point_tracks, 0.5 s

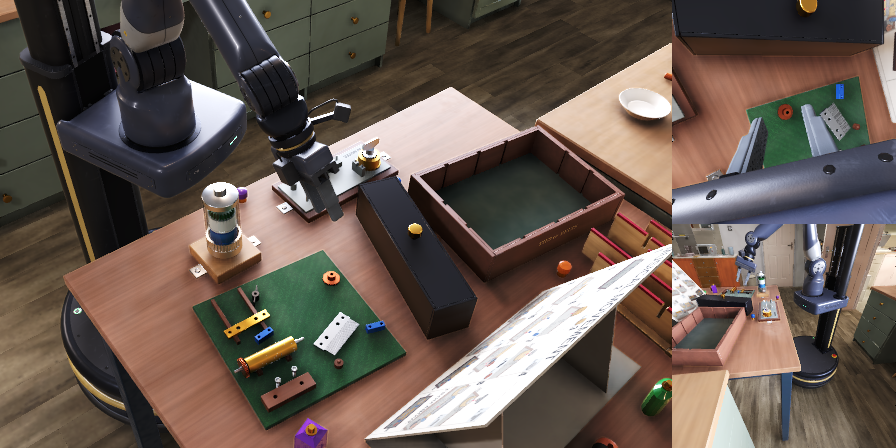R -14 -26 1099, 37 77 52, 54 28 -80, 40. Base. Camera 1745, 5 -70 -72
0: (296.6, 145.0, 1.037)
1: (316.6, 202.2, 1.123)
2: (336.0, 212.0, 1.075)
base: (0.000, 0.000, 0.000)

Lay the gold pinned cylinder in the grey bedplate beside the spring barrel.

0: (268.9, 208.3, 0.946)
1: (286.1, 254.9, 1.047)
2: (306.2, 274.8, 1.006)
